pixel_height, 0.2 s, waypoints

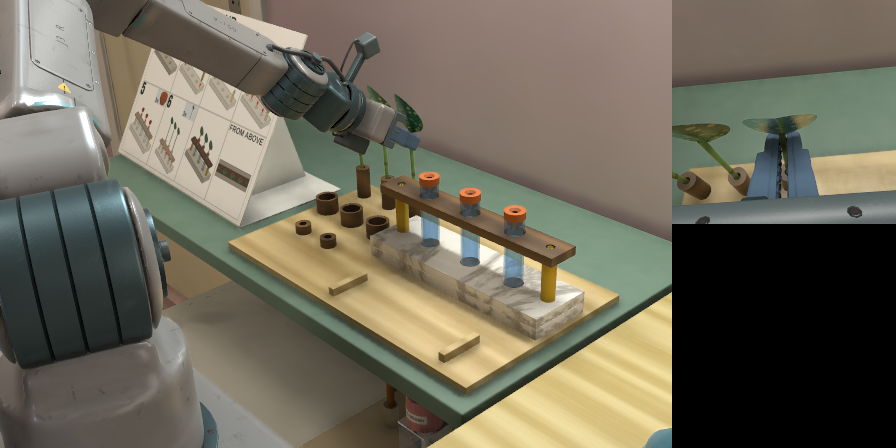R 68 485 1197, 65 58 50, 61 -1 -79, 5. Camera 624, -3 45 89, 100 7 0

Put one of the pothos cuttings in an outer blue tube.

R406136145500500500502
